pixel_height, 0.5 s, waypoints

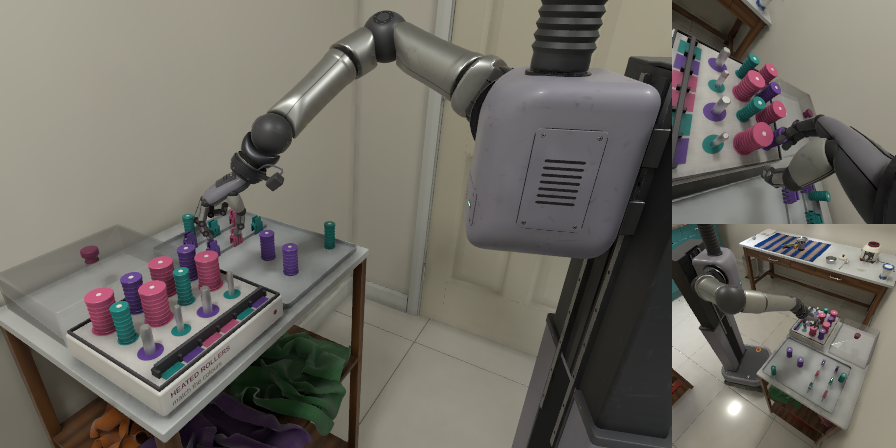R -203 372 706, -1 100 3, -98 -1 -20, 34, tips 13 16 104, 20 63 105, 5 64 105, -8 34 55. Base. Camera 521, 0 45 89, 100 -1 0

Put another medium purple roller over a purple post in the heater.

R286234096497500499504t500497500i500502500m500502500r500500500 B500500500
